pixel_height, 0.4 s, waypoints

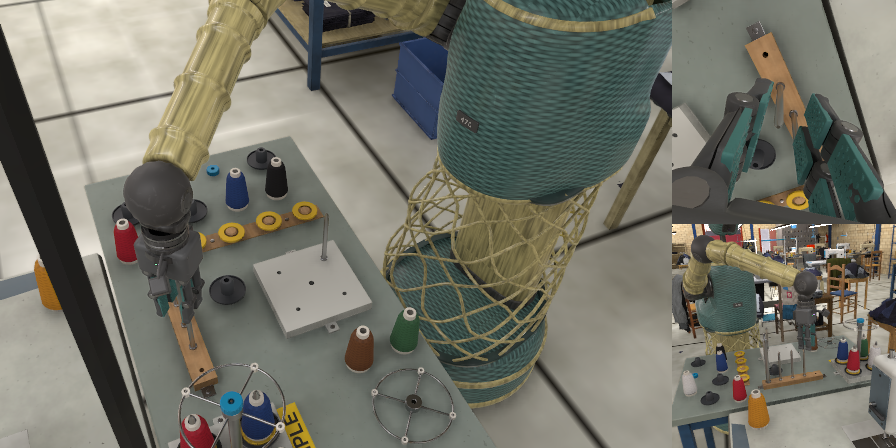R -203 810 614, 0 100 0, -96 0 28, 30. Base. Camera 980, 4 71 70, 100 -6 0

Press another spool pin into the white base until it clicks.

R186338066500500500500 B500500500
